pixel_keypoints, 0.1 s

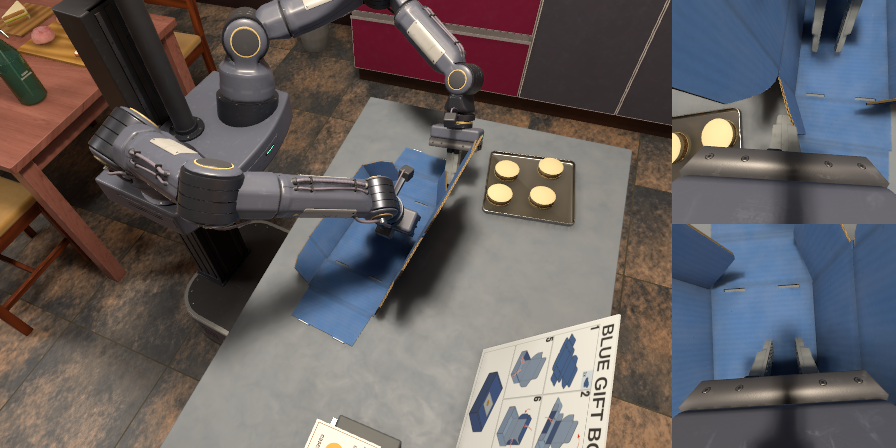R 145 6 1101, 30 23 92, 87 34 -37, 31. L 269 -106 1130, -5 94 33, -85 -22 47, 0. Base. Camera 1759, -10 -60 -79

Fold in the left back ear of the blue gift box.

R550486509552502507569512510 L620355500608430502618433499 B500500500
